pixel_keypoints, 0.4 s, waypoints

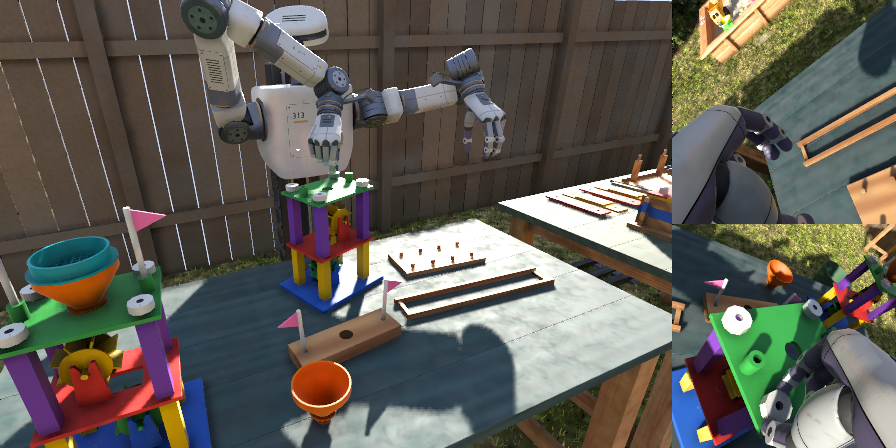R -5 -129 950, 4 92 39, -15 39 -91, 12, tips 15 27 124, 15 64 125, 7 44 63, -10 42 56, -22 41 51. L 365 -191 985, 4 92 39, -39 -35 85, 60, tips 15 -9 124, 24 -84 125, 6 -84 125, -10 -40 66, -22 -40 59. Base. Camera 529, -4 -92 -40

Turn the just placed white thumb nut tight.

R495347500498419494495422507t502515496i502486495m500500500r501499500l501499501 L646315499631383496651391502t500501500i500499500m500500500r500500499l500500499 B500500500
